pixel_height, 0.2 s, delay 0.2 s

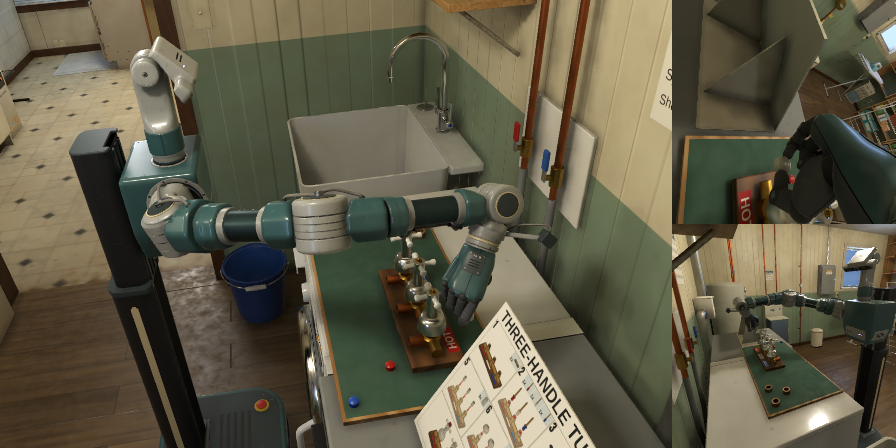R 194 754 801, -13 99 7, -47 0 -88, 7, tips 18 31 107, 18 61 108, 6 45 65, -10 42 58, -22 41 53. Base. Camera 903, -4 55 83, 100 6 0

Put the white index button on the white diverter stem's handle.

R443281183500467501493t500503499i501495498m500500500r500500500l501500500 B500500500
